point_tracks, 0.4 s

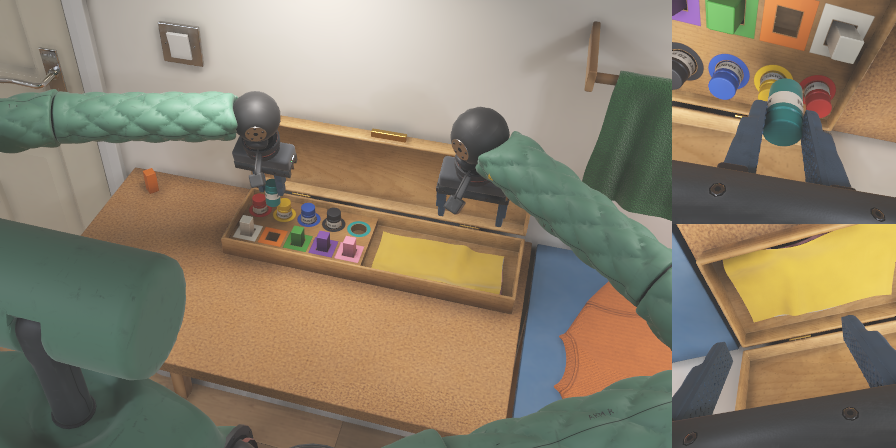R 236 -19 1335, 8 56 83, -96 -19 22, 90. L -128 -74 1517, 7 55 83, -96 -19 21, 29. Base. Camera 1882, 0 -74 -67
0: (474.6, 170.4, 1.236)
1: (501.1, 218.2, 1.324)
2: (438.4, 206.6, 1.347)
10: (262.0, 147.4, 1.417)
11: (259.3, 183.5, 1.522)
12: (282.4, 188.0, 1.512)
base: (0.000, 0.000, 0.000)

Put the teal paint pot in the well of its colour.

0: (474.4, 170.5, 1.236)
1: (500.9, 218.3, 1.324)
2: (438.3, 206.6, 1.347)
10: (306.6, 150.5, 1.409)
11: (302.0, 186.7, 1.513)
12: (323.7, 190.8, 1.504)
